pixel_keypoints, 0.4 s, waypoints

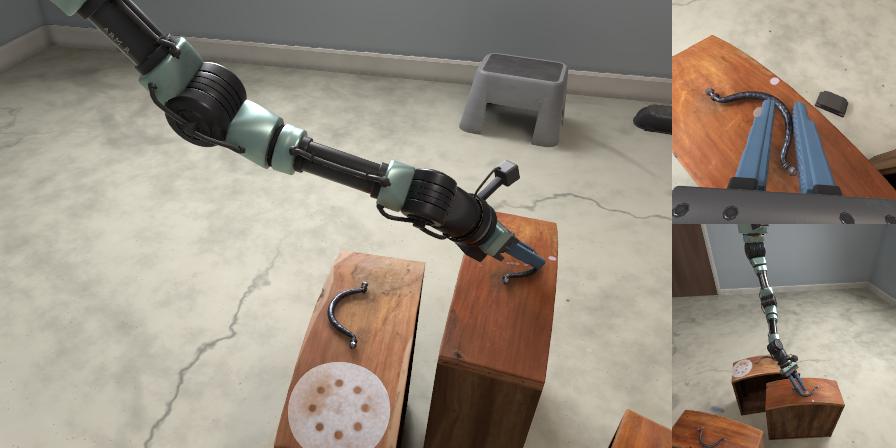R 293 48 885, 73 33 60, 37 54 -75, 18. Camera 995, 1 -81 -59

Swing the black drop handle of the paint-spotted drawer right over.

R647517495683544497699566497
